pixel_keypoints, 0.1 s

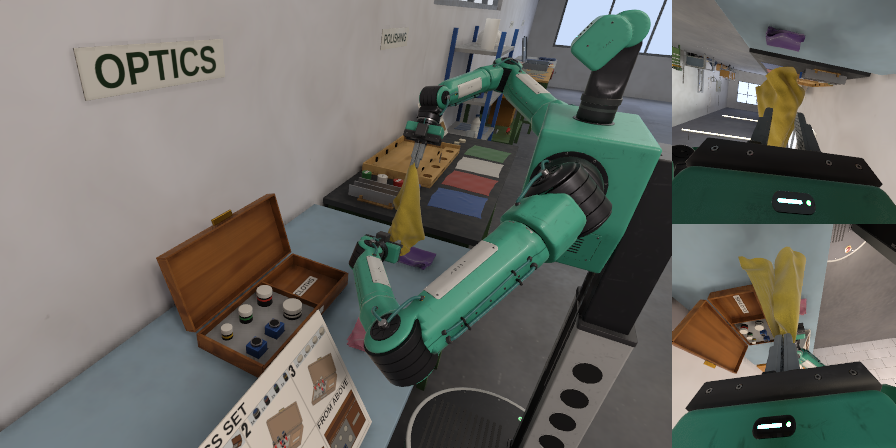R 239 -183 1229, -29 96 2, 89 27 -37, 2. L 165 54 1211, 43 -15 89, -88 -27 38, 33. Base. Camera 829, 6 -87 -48

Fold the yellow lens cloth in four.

R588353500575408499579409501 B500500500
